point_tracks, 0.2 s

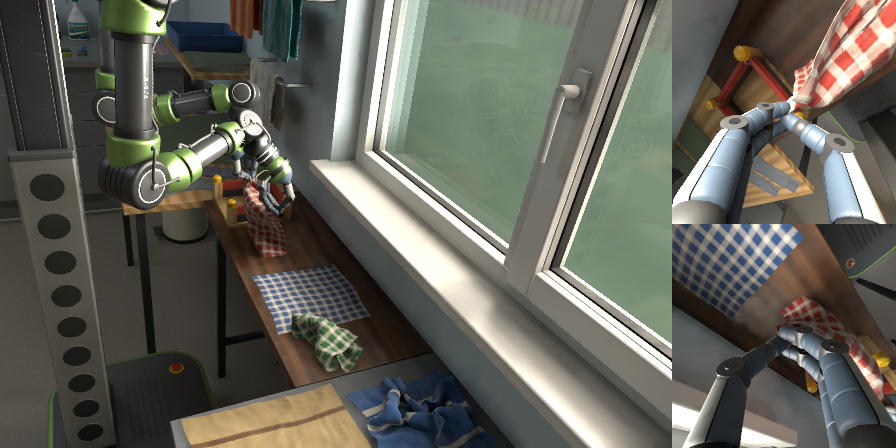R -154 -42 1401, 2 81 59, -97 -14 22, 0, tips 0 -4 144, 12 3 146, -12 4 146. L -253 -142 1510, 8 69 72, -43 68 -60, 0, tips 0 5 144, 12 -1 145, -12 -1 147. Base. Camera 822, 10 -87 -48
0: (273.2, 167.9, 1.330)
1: (280.7, 207.7, 1.399)
2: (273.6, 206.7, 1.403)
3: (0.000, -0.004, 0.144)
4: (0.012, 0.003, 0.146)
5: (-0.012, 0.004, 0.146)
10: (237.9, 139.9, 1.424)
11: (245.0, 175.6, 1.505)
12: (248.6, 171.3, 1.516)
13: (0.000, 0.005, 0.144)
14: (0.012, -0.001, 0.145)
15: (-0.012, -0.001, 0.147)
base: (0.000, 0.000, 0.000)

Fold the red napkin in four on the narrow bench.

0: (268.9, 163.4, 1.307)
1: (277.4, 203.5, 1.377)
2: (270.3, 202.4, 1.382)
3: (0.000, 0.025, 0.124)
4: (0.012, -0.019, 0.133)
5: (-0.012, -0.021, 0.132)
10: (230.7, 139.4, 1.407)
11: (242.5, 172.5, 1.495)
12: (246.7, 167.7, 1.504)
13: (0.000, -0.022, 0.126)
14: (0.012, 0.020, 0.132)
15: (-0.012, 0.023, 0.132)
